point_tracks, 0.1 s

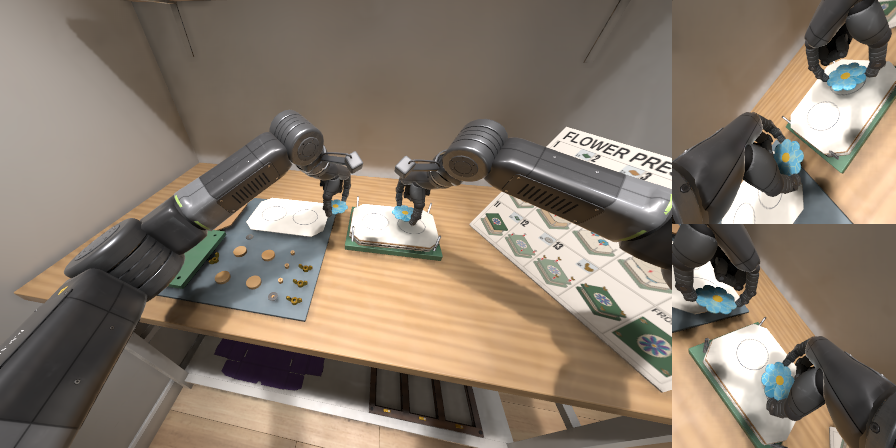R 171 -33 548, -1 75 67, -23 -65 72, 38, tips 15 10 124, 15 81 126, 6 45 65, -10 42 58, -22 41 52. L 2 -49 565, 0 76 65, -53 55 -64, 37, tips 15 -11 124, 15 -81 125, 6 -45 64, -10 -42 58, -22 -42 52. Base. Head 0 30. Camera 433, 0 -76 -65
0: (417.7, 164.5, 0.467)
1: (410.6, 217.1, 0.527)
2: (399.9, 202.7, 0.568)
3: (0.015, 0.010, 0.124)
4: (0.015, 0.081, 0.126)
5: (0.006, 0.045, 0.065)
6: (-0.010, 0.042, 0.058)
7: (-0.022, 0.041, 0.052)
10: (335.9, 158.6, 0.487)
11: (329.8, 209.4, 0.547)
12: (341.6, 198.2, 0.583)
13: (0.015, -0.011, 0.124)
14: (0.015, -0.081, 0.125)
15: (0.006, -0.045, 0.064)
16: (-0.010, -0.042, 0.058)
17: (-0.022, -0.042, 0.052)
base: (0.000, 0.000, 0.000)
head: (0.001, 0.517)

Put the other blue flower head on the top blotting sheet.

0: (428.8, 164.3, 0.485)
1: (419.0, 213.1, 0.550)
2: (410.9, 202.9, 0.581)
3: (0.015, 0.017, 0.124)
4: (0.015, 0.075, 0.125)
7: (-0.021, 0.041, 0.052)
10: (349.5, 155.2, 0.501)
11: (343.7, 203.3, 0.567)
12: (351.4, 195.5, 0.593)
13: (0.015, -0.018, 0.124)
14: (0.015, -0.075, 0.125)
16: (-0.010, -0.042, 0.057)
17: (-0.021, -0.042, 0.052)
